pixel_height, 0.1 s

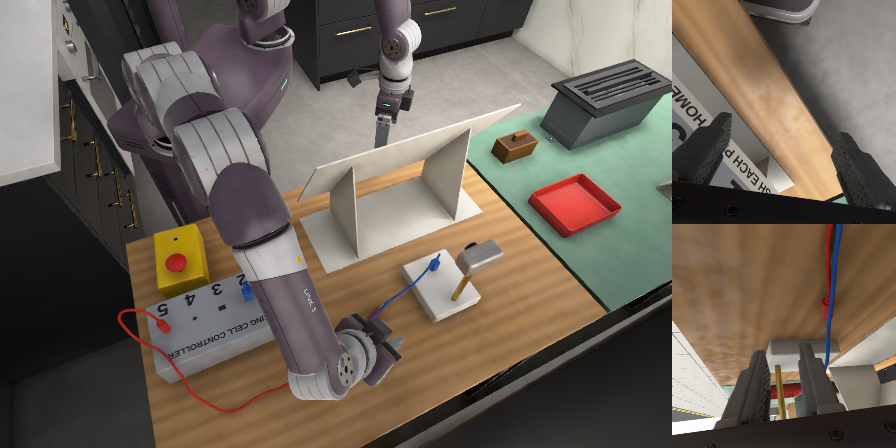R 96 634 228, 49 75 45, -69 1 73, 29. L 131 596 725, 0 100 0, 32 0 95, 94. Base. Camera 720, 1 80 60, 100 -1 0

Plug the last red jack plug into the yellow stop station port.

R385336072503499499500 L385130125 B500500500
